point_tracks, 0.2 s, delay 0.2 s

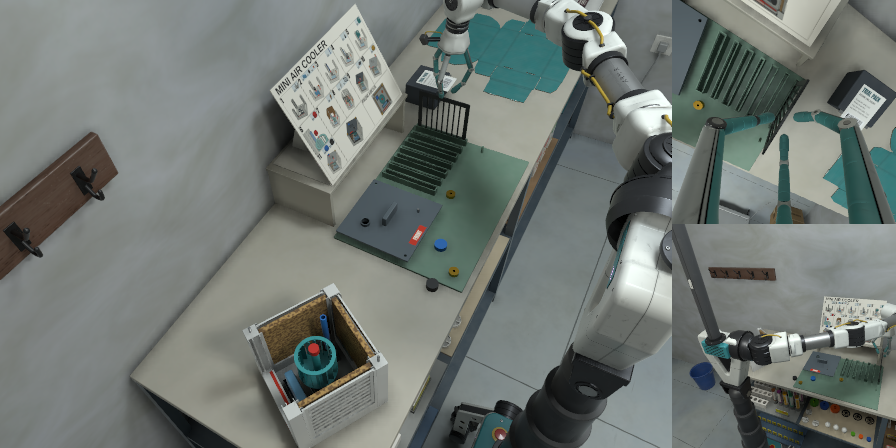R 318 -391 1602, 1 60 80, 50 -69 52, 34, tips 0 -23 200, 20 12 199, -20 12 199. Base. Camera 1217, -7 -63 -78
0: (450.6, 53.9, 1.506)
1: (440.4, 94.1, 1.588)
2: (447.7, 83.7, 1.616)
3: (0.000, -0.023, 0.200)
4: (0.020, 0.012, 0.199)
5: (-0.020, 0.012, 0.199)
base: (0.000, 0.000, 0.000)

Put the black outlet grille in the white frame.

0: (450.5, 55.6, 1.511)
1: (440.4, 95.5, 1.593)
2: (447.6, 85.1, 1.621)
4: (0.020, 0.012, 0.200)
